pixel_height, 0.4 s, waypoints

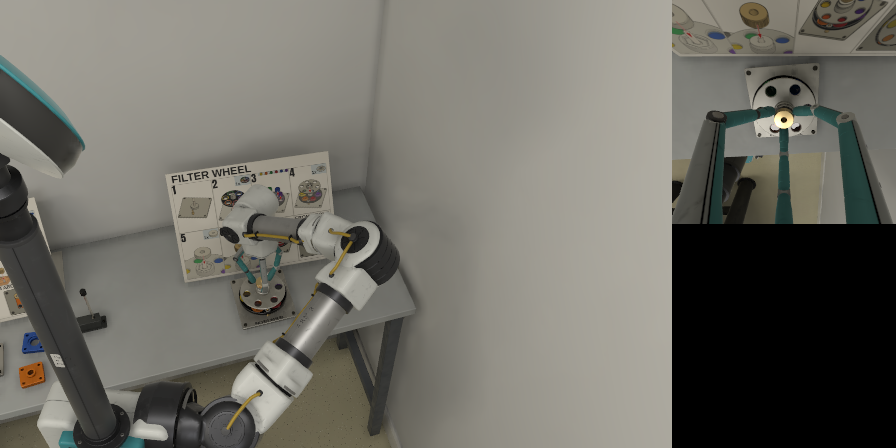R -134 1451 1025, -1 100 0, 96 1 -28, 31, tips 0 -22 199, 19 11 200, -19 11 200. Base. Camera 1531, 3 76 64, 100 -4 0

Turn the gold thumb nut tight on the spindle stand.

R261281080500493500504t500499500i501501500m498502500 B500500500
